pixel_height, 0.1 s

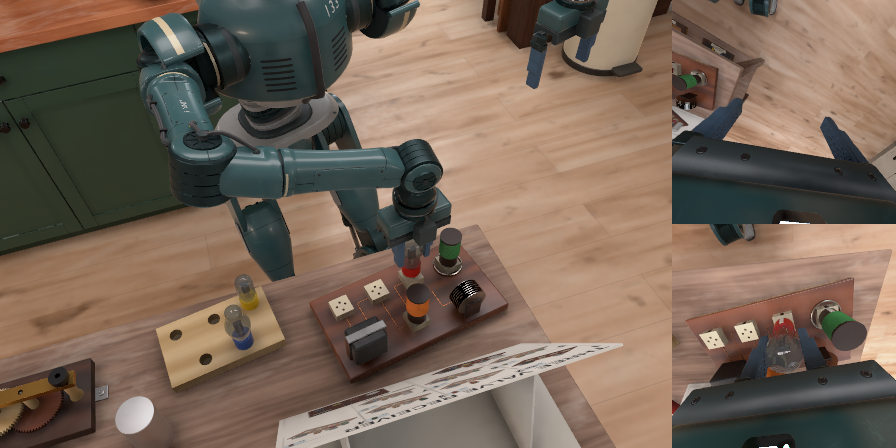R 72 784 598, -1 100 0, 91 1 42, 39. L 338 590 838, 0 100 0, 83 0 55, 110. Base. Camera 884, -6 76 65, 100 7 0

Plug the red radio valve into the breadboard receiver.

R411255094500500500490 L557065294
